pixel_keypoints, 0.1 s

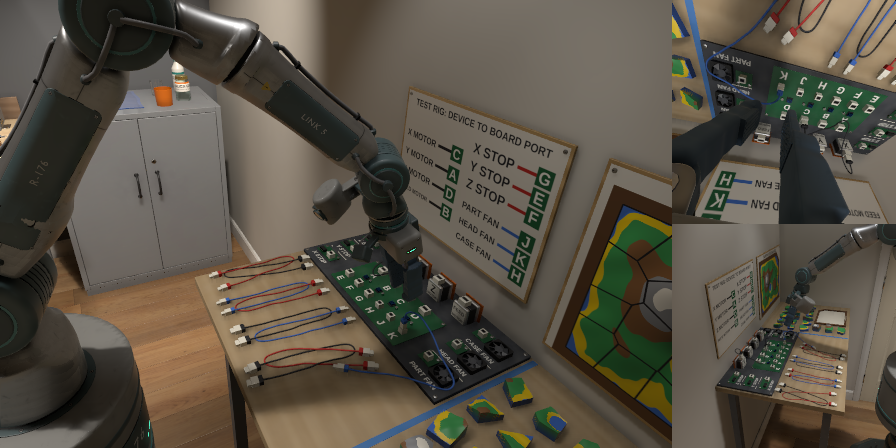R 118 105 820, 21 75 63, -44 -50 74, 29. Base. Camera 628, 5 -87 -49

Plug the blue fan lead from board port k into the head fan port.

R563512489564600489552574489 B500500500
